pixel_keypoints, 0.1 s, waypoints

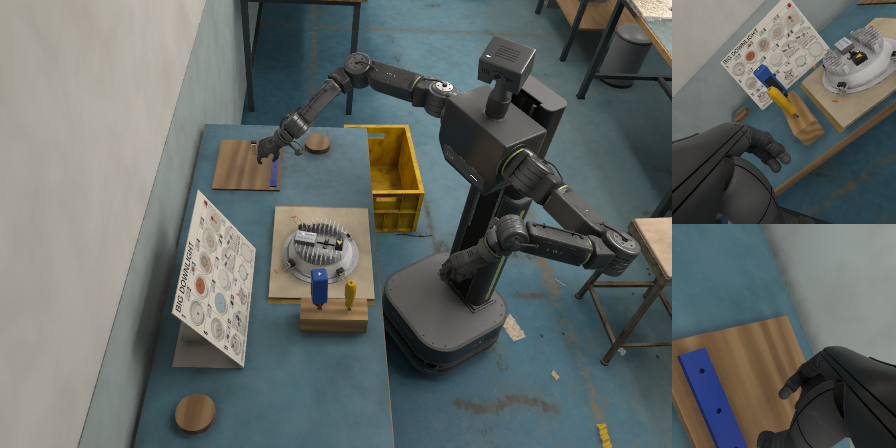R -246 -226 2044, -14 42 90, -95 20 -24, 21, tips 13 16 104, 13 63 106, 5 36 62, -8 34 56, -18 33 50. L 319 136 1502, -4 68 74, 99 -5 10, 53, tips 13 -7 104, 20 -72 105, 5 -72 105, -9 -34 55, -18 -32 50. Base. Camera 1410, 5 -68 -74

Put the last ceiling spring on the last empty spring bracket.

R427368514434392515419395514t500500500i500500500m500500500r500500500l500500500 L629533499634574500604578499t500502500i500500500m500500500r500500499l501500499 B499500500
